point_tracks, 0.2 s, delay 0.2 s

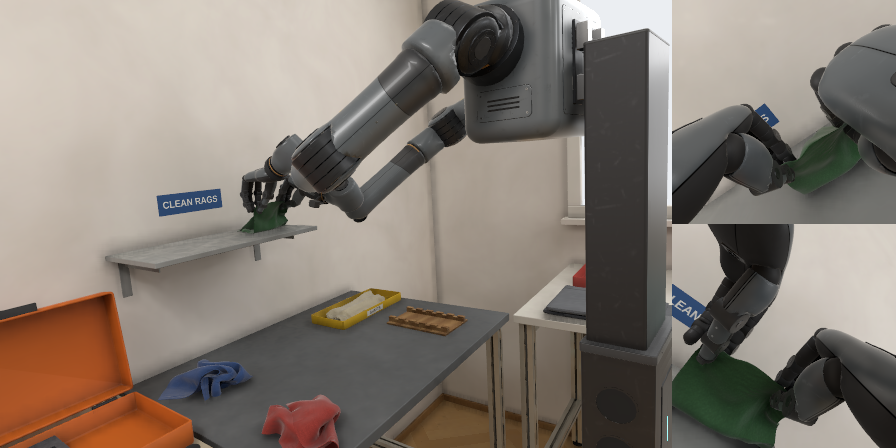R -157 -65 1311, -64 52 57, -49 -84 23, 0, tips 17 34 123, 24 50 125, 6 48 125, -13 48 121. L -211 -47 1239, -21 89 41, 74 42 -52, 0, tips 14 -38 124, 24 -52 125, 6 -55 127, -13 -47 121. Base. Camera 502, -8 -99 -13
0: (305.1, 176.2, 1.243)
1: (281.7, 203.4, 1.308)
2: (278.5, 197.6, 1.313)
3: (0.017, 0.034, 0.123)
4: (0.024, 0.050, 0.125)
5: (0.006, 0.048, 0.125)
6: (-0.013, 0.048, 0.121)
10: (263.8, 164.2, 1.190)
11: (259.7, 207.2, 1.234)
12: (254.9, 204.3, 1.245)
13: (0.014, -0.038, 0.124)
14: (0.024, -0.052, 0.125)
15: (0.006, -0.055, 0.127)
16: (-0.013, -0.047, 0.121)
base: (0.000, 0.000, 0.000)

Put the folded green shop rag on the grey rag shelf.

0: (312.3, 185.0, 1.232)
1: (288.1, 211.5, 1.298)
2: (284.9, 205.6, 1.302)
3: (0.021, 0.064, 0.110)
4: (0.022, 0.031, 0.116)
5: (0.006, 0.039, 0.120)
6: (-0.012, 0.048, 0.121)
10: (270.9, 173.6, 1.178)
11: (266.4, 216.5, 1.223)
12: (261.4, 213.3, 1.234)
13: (0.021, -0.070, 0.109)
14: (0.022, -0.033, 0.116)
15: (0.006, -0.041, 0.119)
16: (-0.013, -0.048, 0.121)
